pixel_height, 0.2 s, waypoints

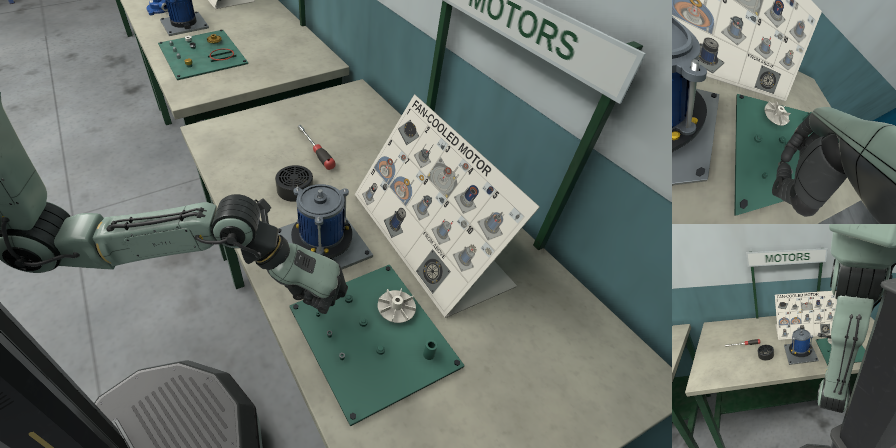R -40 774 529, 1 100 0, 99 -1 -15, 0, tips 22 44 129, 25 67 131, 8 53 77, -13 50 68. Base. Camera 835, 0 72 69, 100 0 0

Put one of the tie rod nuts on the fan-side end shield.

R316296071500500500501t501507497i501493496m500500500r500502499
